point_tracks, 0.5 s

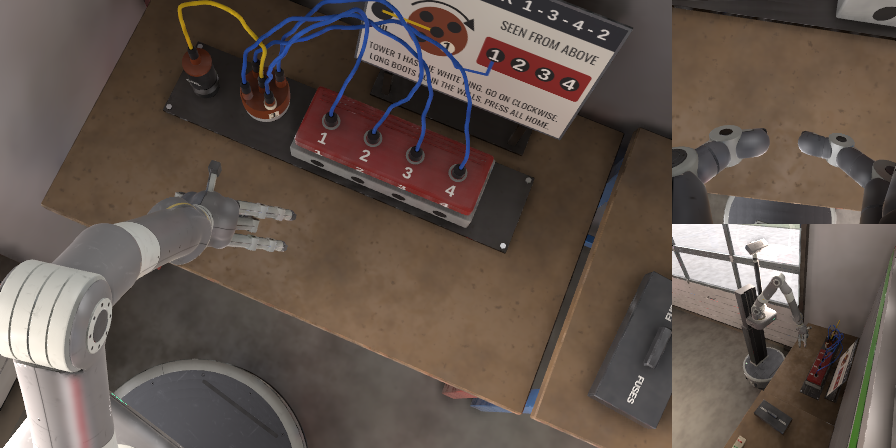R -212 -27 1457, 12 -13 98, 95 31 -7, 25, tips 0 -25 157, 30 124 158, 0 23 160, -30 125 157. Base. Camera 1507, 0 -23 -97
0: (205.2, 216.8, 1.339)
1: (212.0, 205.1, 1.459)
2: (234.4, 212.4, 1.455)
3: (0.000, -0.025, 0.157)
4: (0.030, 0.124, 0.158)
5: (0.000, 0.023, 0.160)
6: (-0.030, 0.125, 0.157)
base: (0.000, 0.000, 0.000)

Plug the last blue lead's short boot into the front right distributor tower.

done
